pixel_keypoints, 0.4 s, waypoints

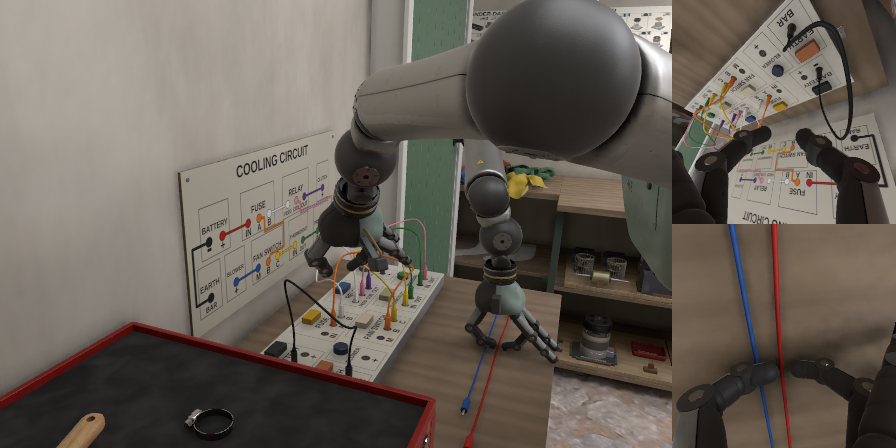R 321 246 1056, 7 96 27, 91 5 -40, 9, tips 0 -14 128, 23 101 131, 0 13 130, -23 100 131. L 7 66 837, -13 64 76, -93 19 -31, 23, tips 0 21 145, 23 -102 129, 0 -20 147, -23 -102 129. Base. Camera 544, 1 -96 -29

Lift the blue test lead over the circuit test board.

R661604501655686499666688502t500504501i500502498m500496500r500503498 L515487501t500500500i500500501m500500499r500500500 B500500500
